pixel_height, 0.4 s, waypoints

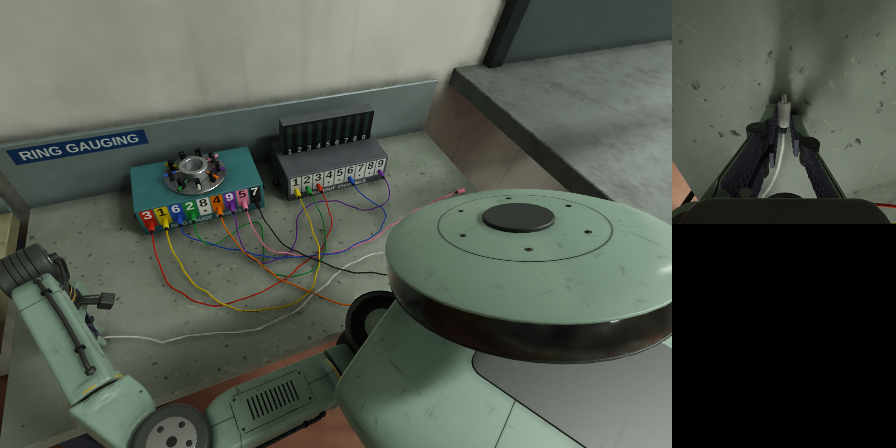R -445 770 314, 0 100 -1, -23 1 97, 13. Base. Camera 792, 6 76 65, 100 -8 0

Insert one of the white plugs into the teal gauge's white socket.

R088330043500501500487 B500500500
